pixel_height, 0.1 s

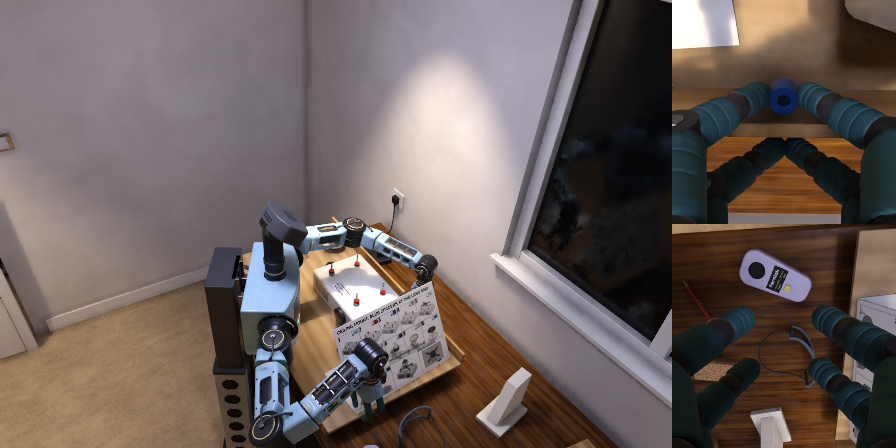R 114 1266 846, 0 100 -1, -46 1 89, 32, tips 19 -24 131, 19 24 131, -19 24 131, -19 -24 131. L 363 1482 1434, 1 100 0, -50 0 86, 12, tips 19 14 131, 19 -15 131, -19 -6 128, -19 7 128. Base. Camera 1607, 2 60 80, 100 -3 0

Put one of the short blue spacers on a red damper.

R365407341500500500501i500500500m500499500r500500500 L419302154500500501488t500493498i500512496m500502499r500498499 B500500500
